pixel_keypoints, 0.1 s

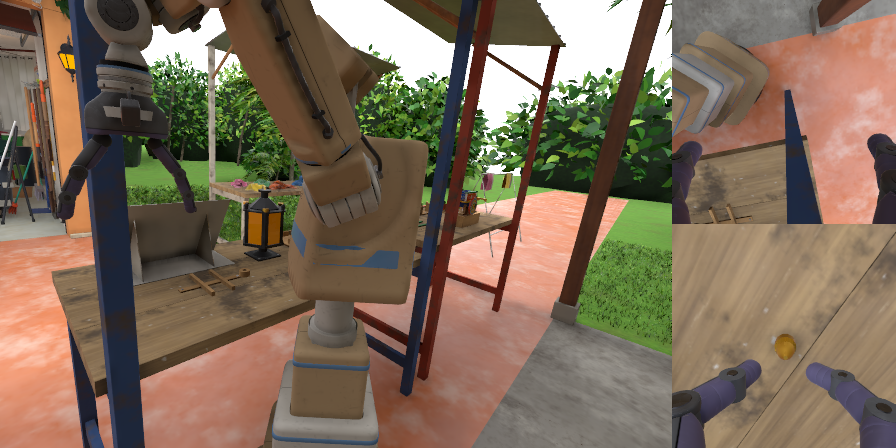R 0 78 1510, -8 97 24, 97 14 -21, 35, tips 0 -26 146, 0 25 147. L -285 -25 450, -9 97 24, -80 7 -59, 126, tips 0 75 146, 0 -74 147. Base. Camera 515, 9 -97 -24

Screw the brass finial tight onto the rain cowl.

R501486500492522501506525499t500500500i500500500 L293339500232475500354469500t500500500
